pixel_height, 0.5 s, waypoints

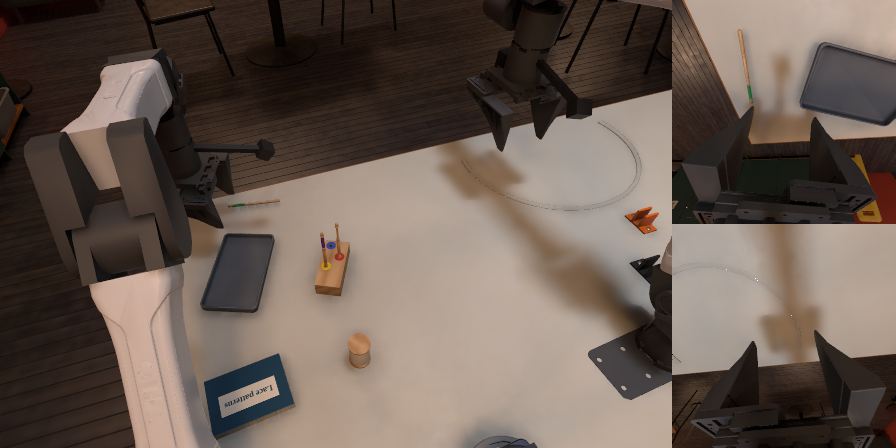R 282 422 559, -3 100 4, -93 -1 -36, 75. L -222 484 493, -4 100 6, -8 6 -100, 75. Camera 544, -5 74 67, 100 6 0

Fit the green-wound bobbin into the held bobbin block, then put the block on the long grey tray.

L243200030499479501500
